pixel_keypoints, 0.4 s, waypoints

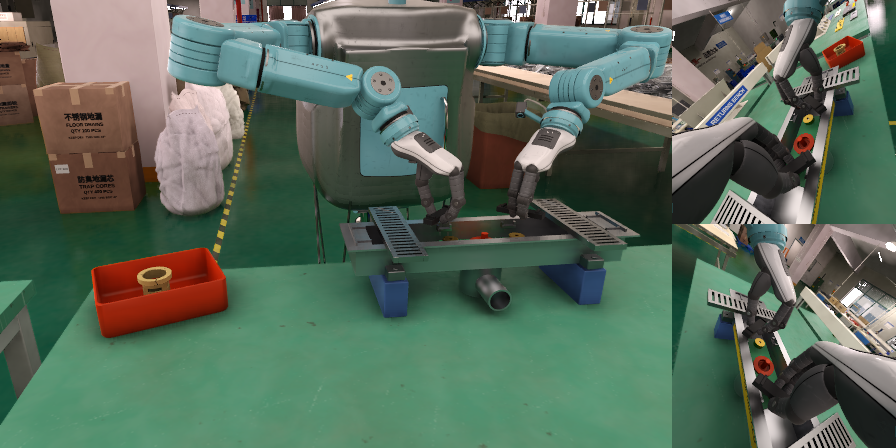R 173 -20 871, 11 91 39, 75 18 -63, 12, tips 15 33 124, 21 59 125, 4 60 125. L 312 -27 884, -10 92 38, 59 -25 76, 12, tips 15 -33 124, 21 -60 126, 4 -61 125. Base. Camera 438, -1 -93 -36

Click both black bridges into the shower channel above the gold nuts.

R608379483603483481615484495t502517495i499489496m500495498 L699374482685478479678480493t502481494i499512496m501506498
